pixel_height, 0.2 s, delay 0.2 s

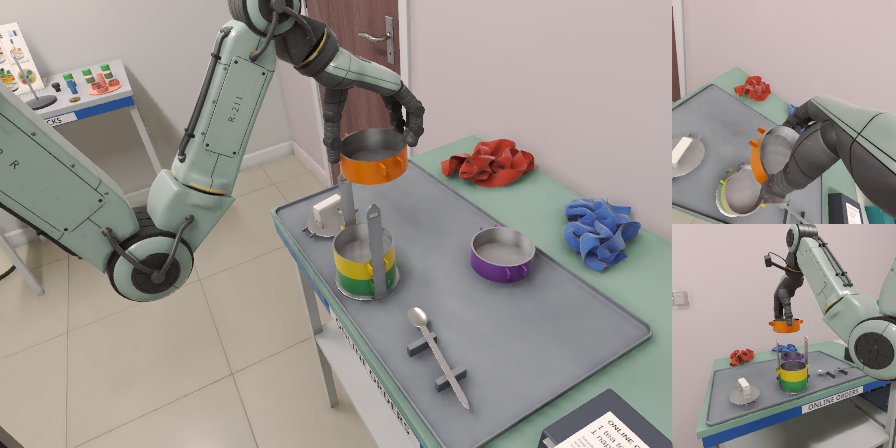R 10 333 638, 1 100 1, 91 -1 41, 100, tips 19 -2 149, 27 116 151, 5 119 150, -17 114 146. Base. Camera 604, -7 61 79, 99 12 0

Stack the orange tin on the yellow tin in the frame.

R350153265499503501485t499529501i499485502m500490501r500496500 B500500500
